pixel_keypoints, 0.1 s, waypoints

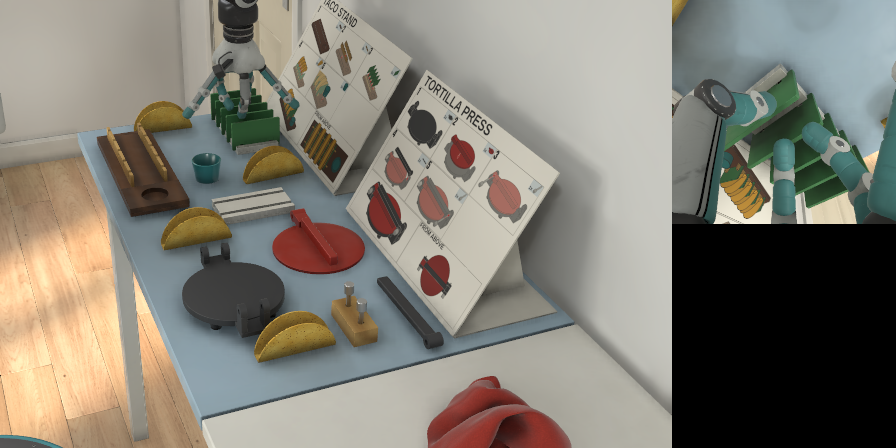R -198 -240 1978, -5 84 54, -32 -52 79, 30, tips 0 -23 146, 113 -37 129, 14 18 146, -13 18 146, -109 -35 133. Base. Camera 921, 3 -86 -51

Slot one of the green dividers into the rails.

R407240503412329504405315501t500500500i500500500m500500500r500500500l497499497 B500500500
